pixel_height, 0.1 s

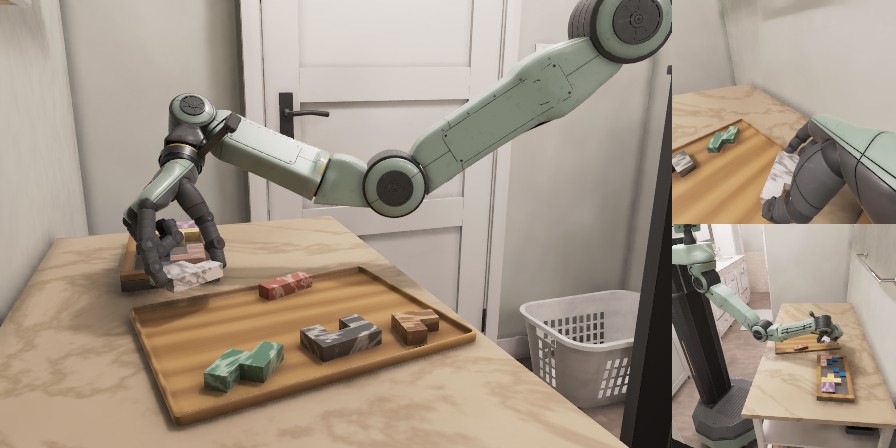R -204 247 720, 41 85 -34, -62 -1 -78, 51, tips 19 9 149, 19 104 150, 8 54 76, -13 52 67. Base. Camera 316, 0 25 97, 100 1 0

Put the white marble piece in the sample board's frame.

R188265069500500500485t503541493i505459494m500500500r500500500 B500500500
